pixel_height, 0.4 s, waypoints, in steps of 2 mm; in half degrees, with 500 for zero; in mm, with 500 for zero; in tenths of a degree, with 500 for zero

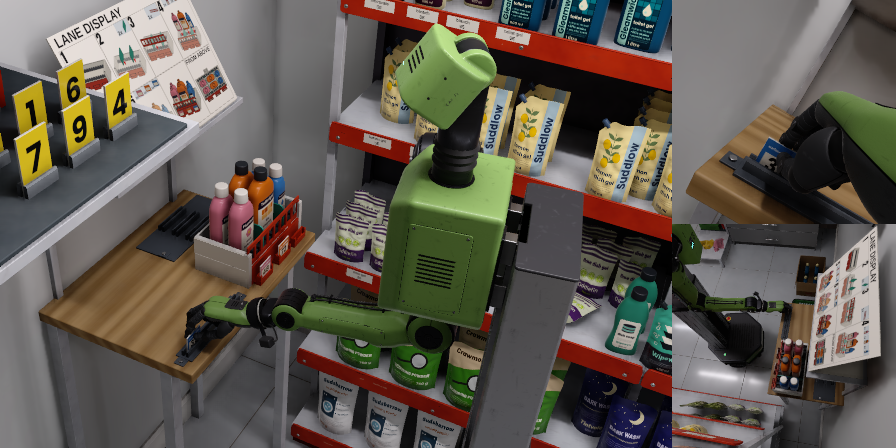R -201 1234 1294, -50 87 4, -82 -48 31, 0, tips 19 57 116, 22 71 128, 4 69 125, -10 38 59. Base. Camera 2125, 4 58 81, 100 -7 0

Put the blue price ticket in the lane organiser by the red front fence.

R200335449t501504499i499495499m500500500r500500500 B500500500
